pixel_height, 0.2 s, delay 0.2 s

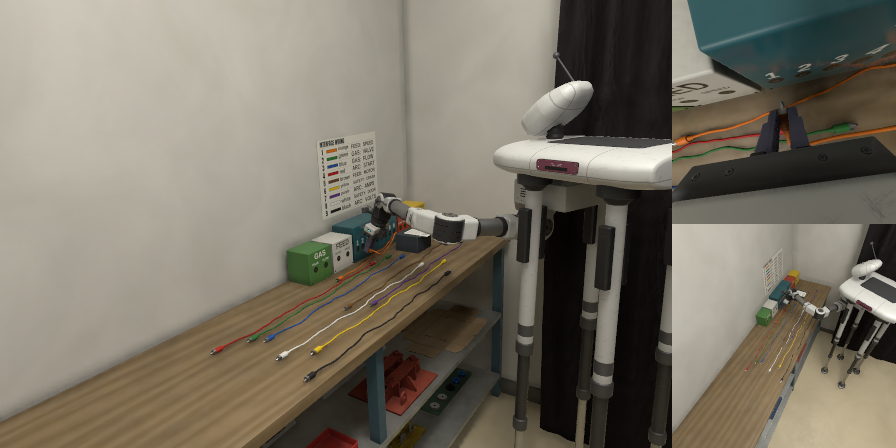R 90 604 1845, -34 91 25, 61 0 79, 14. Base. Camera 668, -2 26 97, 100 7 0

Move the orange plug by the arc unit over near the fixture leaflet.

R366247063501500500486 B500500500
